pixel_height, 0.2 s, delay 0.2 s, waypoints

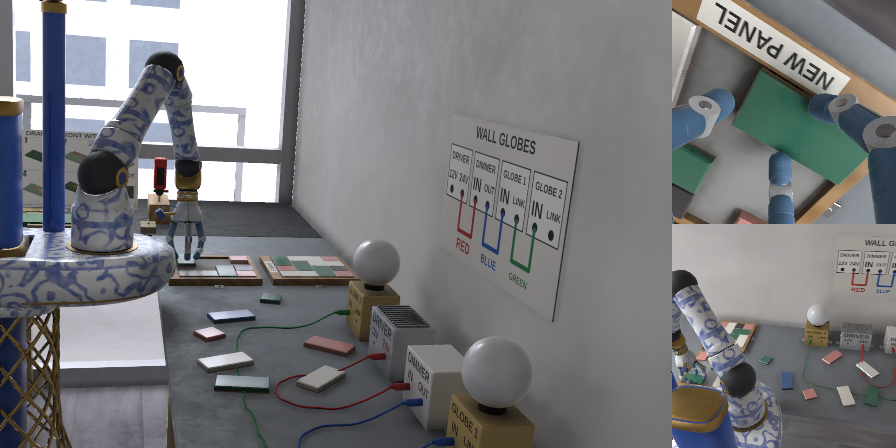R -379 591 2130, 4 99 -16, -25 16 95, 54, tips 0 -45 147, 27 12 150, -28 13 150. Base. Camera 638, 2 22 98, 100 -8 0

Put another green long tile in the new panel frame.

R185254043500500500486t500500500i490499497m511499497 B499500500
